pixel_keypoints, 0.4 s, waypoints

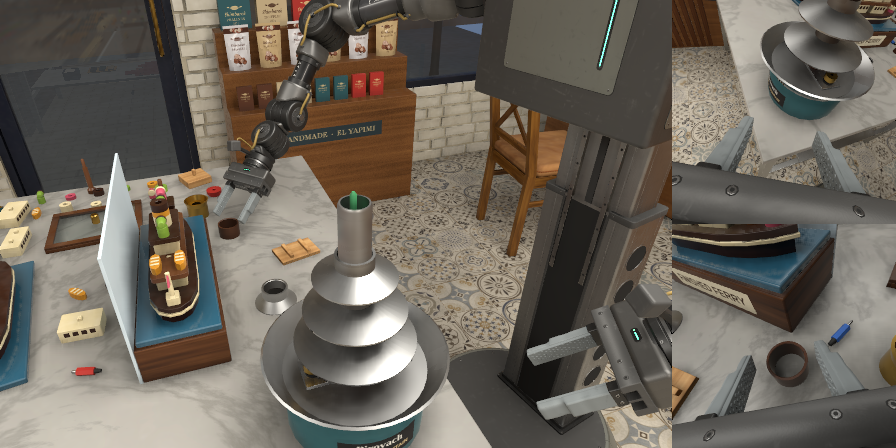R -243 -23 1122, -40 87 -29, -86 -25 44, 65. L 238 177 552, -78 43 44, 18 -52 83, 66. Base. Camera 615, -2 -85 -53

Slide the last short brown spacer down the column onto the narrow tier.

R418433506409505506381491506 L820680500 B500500500
